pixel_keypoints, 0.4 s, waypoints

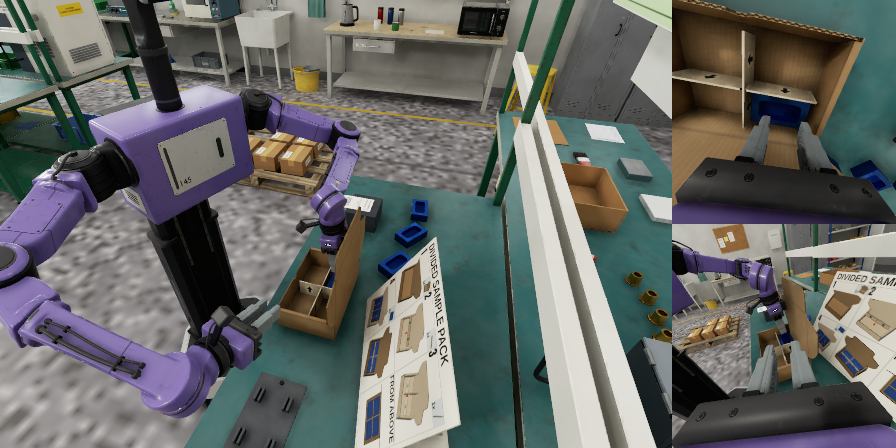R -133 169 687, 49 -33 81, 86 31 -40, 22. L 8 111 1010, 13 80 59, 31 -60 74, 39. Base. Camera 820, 0 -77 -63

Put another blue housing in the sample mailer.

R386682500 L504454565512494560507511563 B500500500
